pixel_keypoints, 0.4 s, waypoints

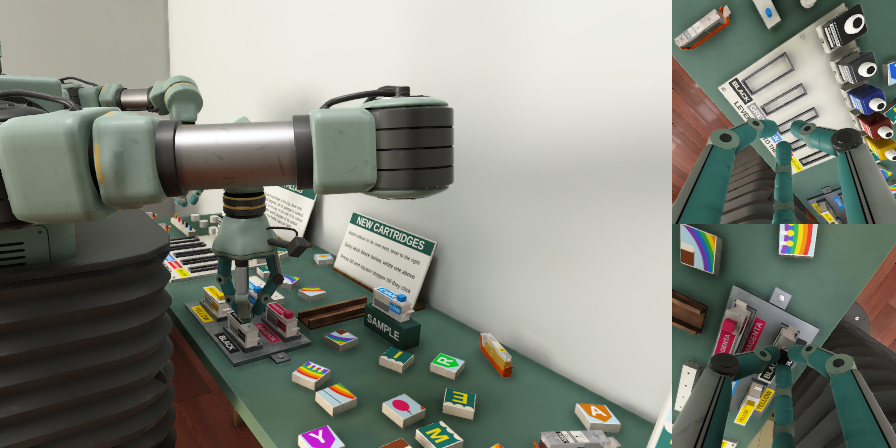R -132 127 730, -2 96 28, -86 13 -50, 12, tips 0 -14 146, 12 7 147, -13 7 146. L -359 -59 1155, -5 96 26, 83 -10 54, 17, tips 0 16 147, 14 -8 147, -14 -9 146. Base. Camera 390, 5 -96 -26

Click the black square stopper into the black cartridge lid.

R405513503418624496406629505t500502499i498499499m503498499 L348387500359461502341463499t500500500i500500500m500500500 B500500500
